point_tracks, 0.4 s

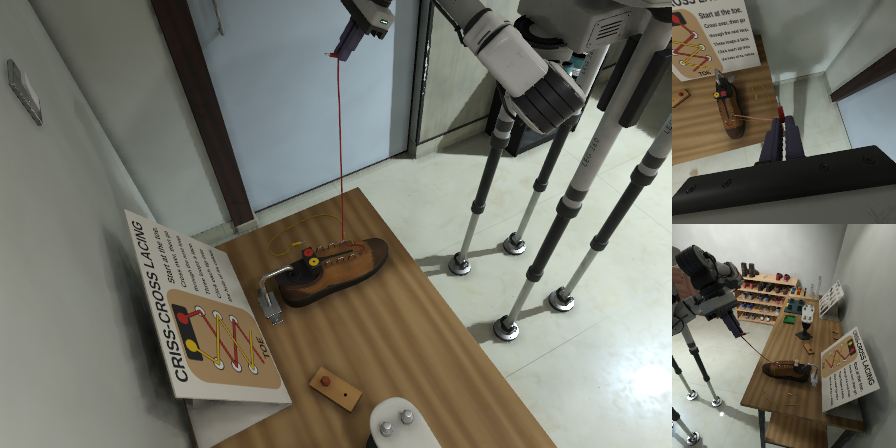R 13 -349 925, -49 62 62, -41 -79 46, 6. Camera 1734, -6 -62 -78
0: (373.1, -3.1, 0.851)
1: (343.9, 55.3, 0.919)
2: (338.6, 47.6, 0.931)

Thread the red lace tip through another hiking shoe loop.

0: (373.3, 25.5, 0.866)
1: (345.5, 80.2, 0.938)
2: (340.0, 73.8, 0.945)
